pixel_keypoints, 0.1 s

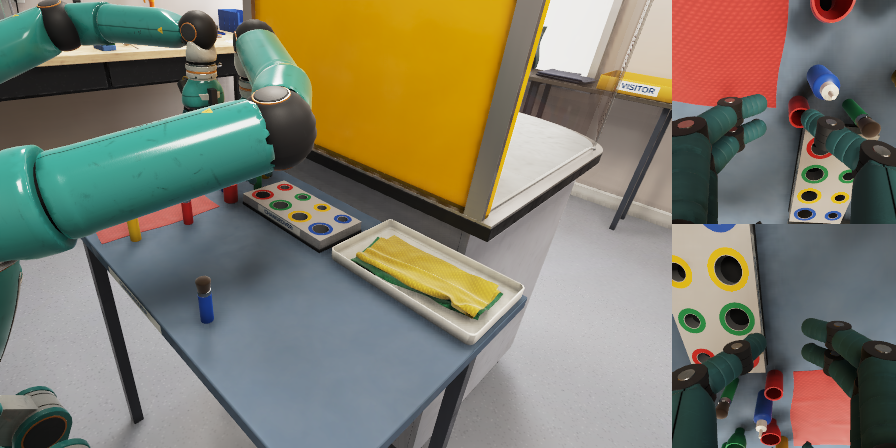R -151 -102 832, -7 87 50, -69 32 -65, 28, tips 0 -23 146, 12 22 146, -12 22 147. L -282 -169 937, -7 87 50, 68 -32 65, 28, tips 0 23 145, 12 -22 146, -12 -22 147. Base. Camera 470, 7 -86 -50

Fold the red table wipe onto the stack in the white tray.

R421330500433417502411426498t500501500i500500500m500500500 L367301500380381498363387502t500500500i500500500m500500500 B500528500
